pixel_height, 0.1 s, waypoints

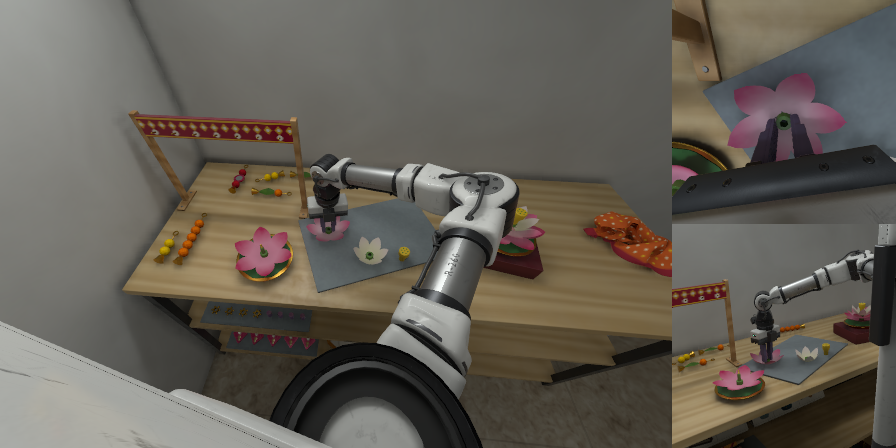R -24 631 516, 0 100 0, 99 0 14, 19. Base. Camera 661, 0 77 64, 100 0 0

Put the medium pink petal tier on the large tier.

R327223049500500500481 B500500500
